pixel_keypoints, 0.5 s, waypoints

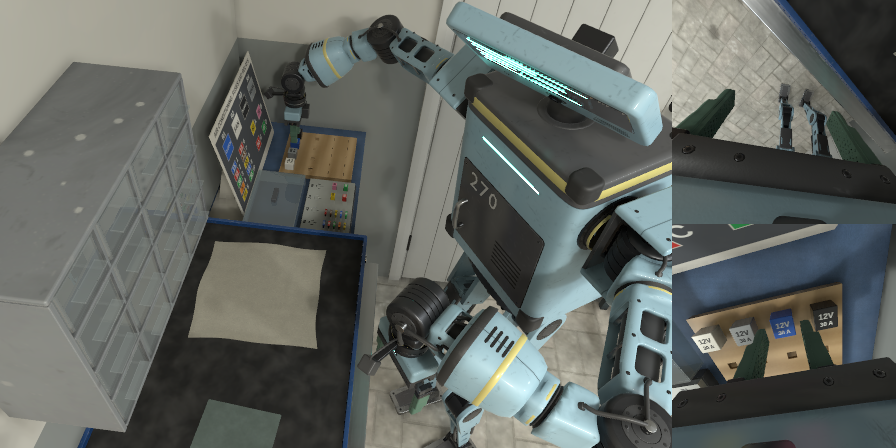R -131 -287 1700, -4 68 73, 11 -72 68, 39. L 109 265 920, -5 68 73, -41 -68 61, 110. Base. Camera 1098, 5 -68 -73

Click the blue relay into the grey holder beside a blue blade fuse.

R458329512457384512460367512 L571672500 B500500500
